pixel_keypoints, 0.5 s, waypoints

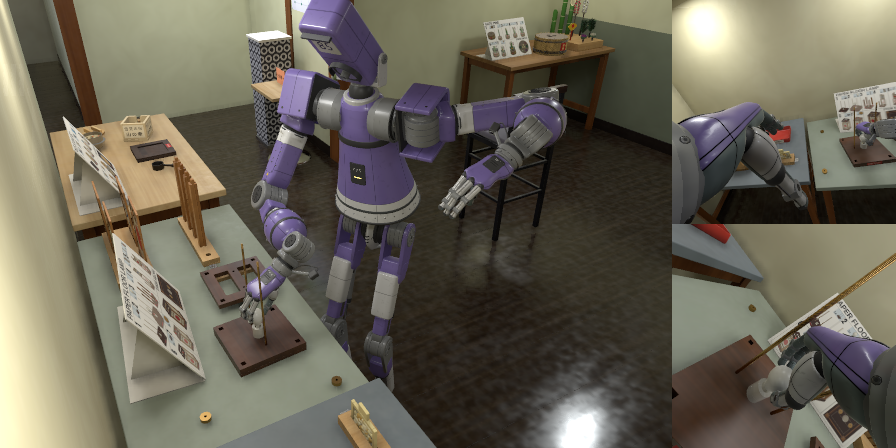R -219 251 1534, -29 82 50, -68 19 -70, 40, tips 14 19 124, 24 74 125, 7 75 125, -10 40 63. L 279 -46 1261, -40 76 51, 66 -14 73, 96, tips 15 12 123, 21 -106 124, 4 -106 125, -13 -107 122. Base. Camera 1095, -2 -86 -51

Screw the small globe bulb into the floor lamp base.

R428576515422627500419638502t501503500i499499500m500500500r500500503 L648405500632464500607473500 B500500500
